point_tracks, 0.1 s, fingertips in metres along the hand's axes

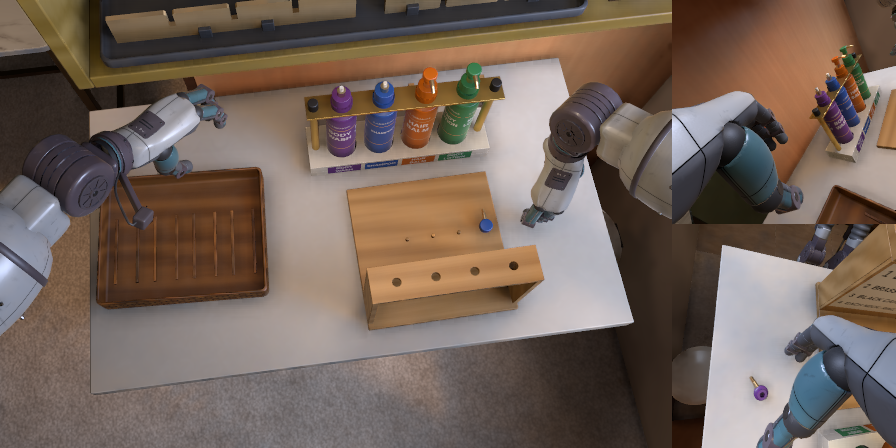R 403 -80 1221, 19 -15 97, -32 92 21, 119, tips 21 -13 151, 30 130 154, 6 130 154. L -217 -130 1031, 18 8 98, -54 84 3, 67, tips 22 -14 153, 30 -102 155, 6 -102 154. Base. Camera 1195, 0 -34 -94
0: (559.0, 186.7, 1.105)
1: (564.5, 145.4, 1.207)
2: (535.5, 214.8, 1.236)
3 thumb: (0.021, -0.013, 0.151)
4 index: (0.030, 0.130, 0.154)
5 middle: (0.006, 0.130, 0.154)
10: (164.9, 123.8, 0.913)
11: (183.4, 164.2, 1.033)
12: (212.6, 117.7, 1.030)
13 thumb: (0.022, -0.014, 0.153)
14 index: (0.030, -0.102, 0.155)
15 middle: (0.006, -0.102, 0.154)
base: (0.000, 0.000, 0.000)

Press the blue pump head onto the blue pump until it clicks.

0: (558.0, 186.4, 1.103)
1: (562.1, 148.1, 1.207)
2: (535.0, 213.1, 1.233)
3 thumb: (0.021, -0.003, 0.153)
4 index: (0.030, 0.123, 0.155)
5 middle: (0.006, 0.125, 0.154)
10: (164.9, 123.8, 0.913)
11: (183.5, 164.2, 1.032)
12: (212.7, 117.7, 1.029)
14 index: (0.030, -0.102, 0.154)
